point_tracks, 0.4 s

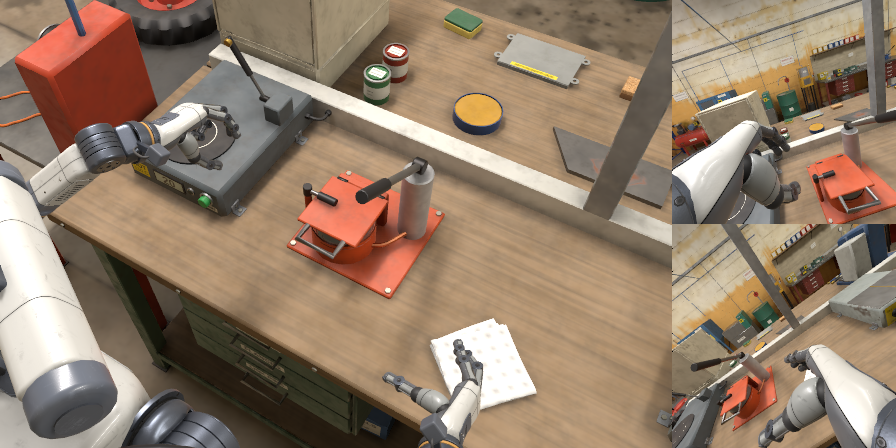R 132 205 972, -41 -45 79, 90 -32 29, 96, tips 15 -12 123, 21 106 124, 4 106 125, -13 107 122, -28 104 102. L -193 -132 1139, 54 37 76, -39 91 -16, 46, tips 15 -16 124, 24 -76 125, 6 -78 125, -10 -40 66, -21 -39 59. Camera 1188, -2 -60 -80
0: (471.7, 419.0, 0.877)
1: (390.2, 377.9, 0.955)
2: (458.6, 348.1, 0.988)
3: (0.015, -0.012, 0.123)
4: (0.021, 0.106, 0.124)
5: (0.004, 0.106, 0.125)
6: (-0.013, 0.107, 0.122)
7: (-0.028, 0.104, 0.102)
10: (172.3, 112.0, 1.048)
11: (214.8, 163.6, 1.134)
12: (230.9, 129.6, 1.144)
13: (0.015, -0.016, 0.124)
14: (0.024, -0.076, 0.125)
15: (0.006, -0.078, 0.125)
16: (-0.010, -0.040, 0.066)
17: (-0.021, -0.039, 0.059)

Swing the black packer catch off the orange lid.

0: (471.9, 419.2, 0.877)
1: (390.3, 378.0, 0.955)
2: (458.7, 348.3, 0.988)
10: (224.4, 127.4, 1.055)
11: (247.8, 170.0, 1.162)
12: (266.1, 137.8, 1.166)
13: (0.015, -0.016, 0.125)
14: (0.024, -0.077, 0.125)
15: (0.006, -0.078, 0.126)
16: (-0.010, -0.040, 0.065)
